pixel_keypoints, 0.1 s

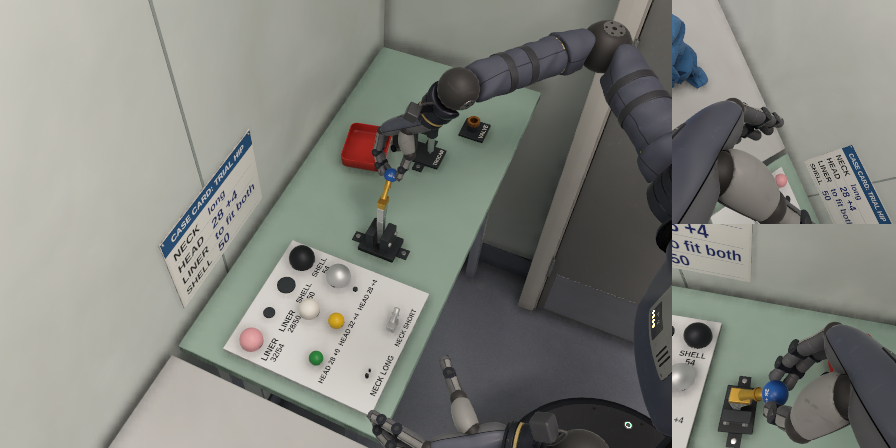R 107 -103 1375, -9 86 51, -73 -40 55, 18, tips 16 29 124, 24 61 125, 7 61 125, -10 43 56, -22 41 51. L 99 221 940, -52 -58 63, 79 -61 9, 96, tips 15 12 123, 21 -106 124, 4 -106 125, -13 -107 122, -28 -104 102. Camera 2058, -3 -60 -80

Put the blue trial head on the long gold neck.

R561339502558429505549423499t504530488i497485494m499487494r500500500l500500500 L631853500
